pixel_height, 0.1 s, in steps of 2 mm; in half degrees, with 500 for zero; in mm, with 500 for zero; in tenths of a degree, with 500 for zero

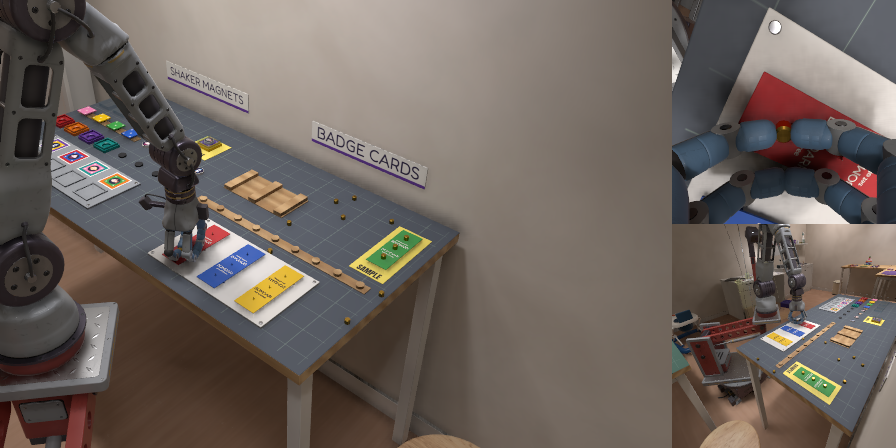R -275 845 1051, 1 100 1, 15 -1 99, 7, tips 18 -11 130, 18 12 130, -18 6 130, -18 -6 130. Base. Camera 1657, 3 58 81, 100 -5 0

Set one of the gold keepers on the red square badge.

R187254405500500500501t500500500i500500500m500500500r500500500 B500500500
